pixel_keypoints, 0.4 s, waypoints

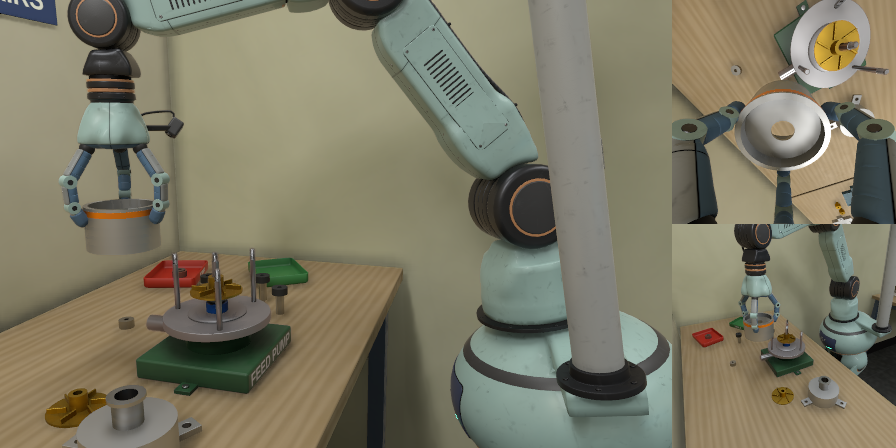R -301 -17 728, -1 98 20, 26 20 -95, 91, tips 0 -55 147, 47 27 146, -45 25 147. Base. Camera 356, 0 -98 -20

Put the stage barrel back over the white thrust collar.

R372352501376474493379492513t500521498i471483494m528486493 B500500500
